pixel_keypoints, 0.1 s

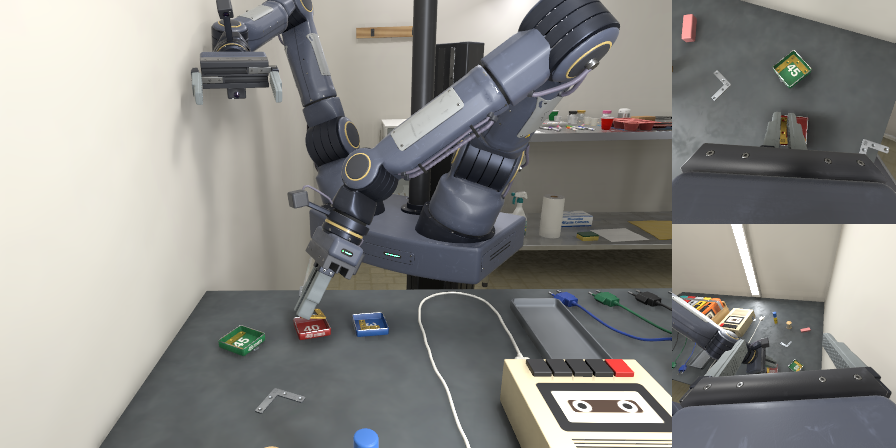R -151 -202 705, 23 65 -73, -97 9 -23, 110. L -47 127 684, -44 90 2, -28 -15 95, 9. Camera 379, -3 -95 -31

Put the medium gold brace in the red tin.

L505523501468625493471632506
